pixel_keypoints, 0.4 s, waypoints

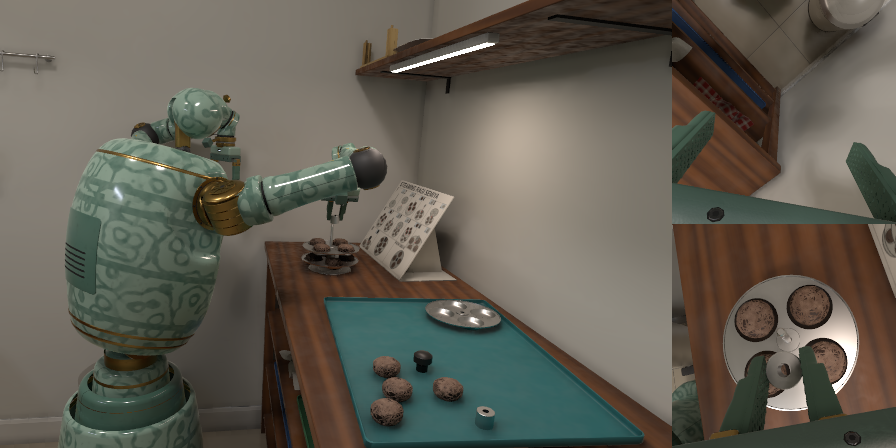R -3 -25 1514, -15 76 63, 98 3 19, 26. L -375 -141 1666, -7 98 19, -72 -18 67, 110. Base. Camera 450, 6 -98 -19

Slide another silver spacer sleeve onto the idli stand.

R503438507492484508503485506 L389383500378433500400440500 B500500500
